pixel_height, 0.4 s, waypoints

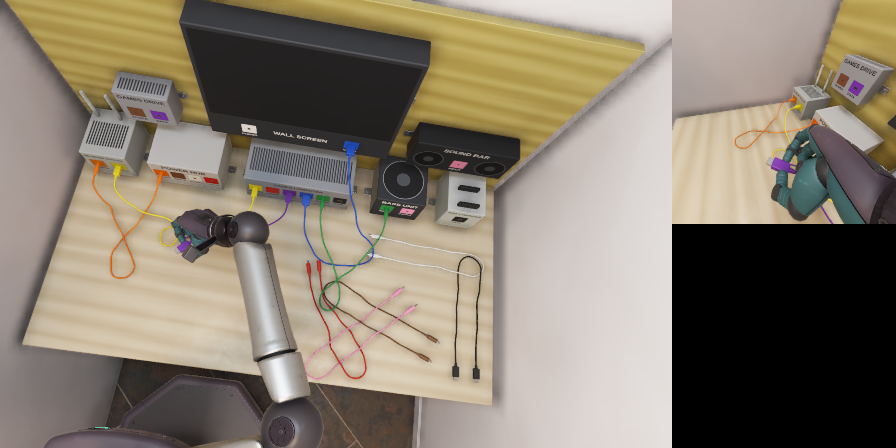R -232 986 265, -33 89 -30, -65 1 76, 4, tips 18 33 106, 18 60 108, 7 45 62, -10 43 56, -22 42 51. Base. Camera 1158, 10 94 32, 99 -11 0

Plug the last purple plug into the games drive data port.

R167240186501543501496t500508496i501491495m500499501r500500500l500500500
